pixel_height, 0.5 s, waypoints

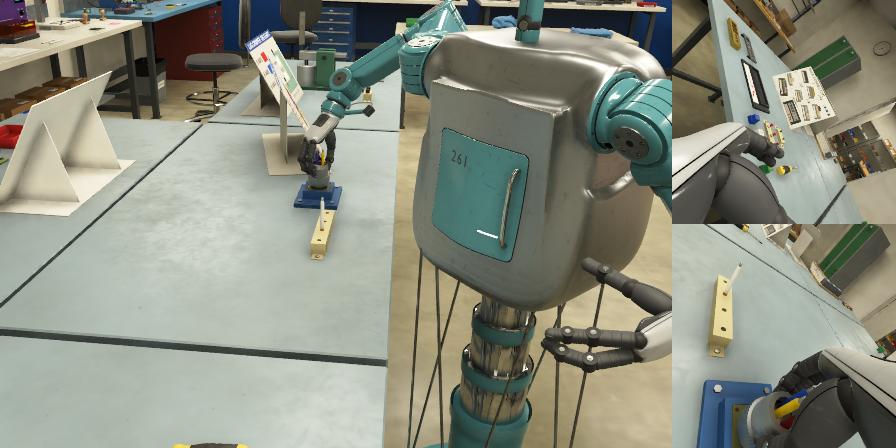R -32 535 1541, 1 100 0, -72 0 -69, 40, tips 15 19 124, 25 73 125, 7 74 125. L 279 370 625, -82 -5 57, 54 -38 75, 96, tips 15 12 123, 21 -106 124, 4 -106 125. Base. Camera 619, 1 41 91, 100 -2 0

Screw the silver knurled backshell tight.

R318167083500569500485t502520496i499490498m499491497 L573300249 B500500500
